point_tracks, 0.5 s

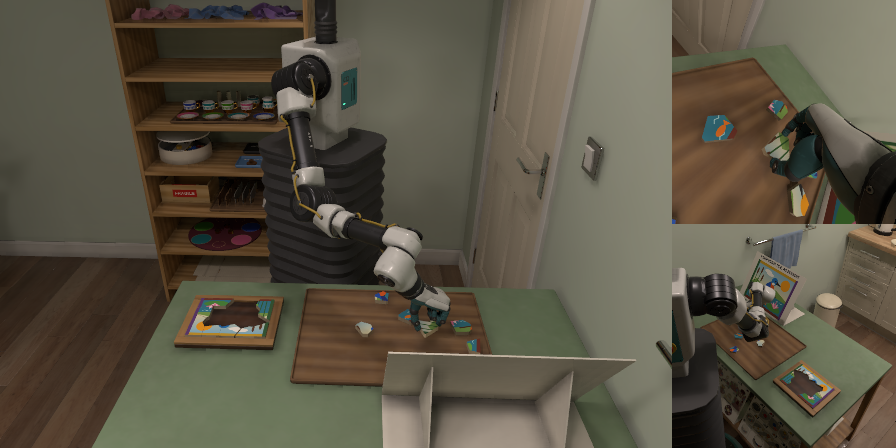R 229 246 1281, 2 88 48, 96 -15 23, 25, tips 15 19 124, 15 74 125, 7 45 67, -10 41 59, -22 40 53. Base. Camera 898, -1 -88 -48
0: (431.0, 282.8, 1.223)
1: (419.3, 324.7, 1.276)
2: (436.2, 321.1, 1.286)
3: (0.015, 0.019, 0.124)
4: (0.015, 0.074, 0.125)
5: (0.007, 0.045, 0.067)
6: (-0.010, 0.041, 0.059)
7: (-0.022, 0.040, 0.053)
base: (0.000, 0.000, 0.000)

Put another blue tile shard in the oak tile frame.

0: (390.7, 276.2, 1.230)
1: (385.0, 318.5, 1.280)
2: (393.8, 313.6, 1.296)
3: (0.015, 0.025, 0.123)
4: (0.016, 0.070, 0.124)
5: (0.007, 0.045, 0.066)
7: (-0.021, 0.040, 0.053)
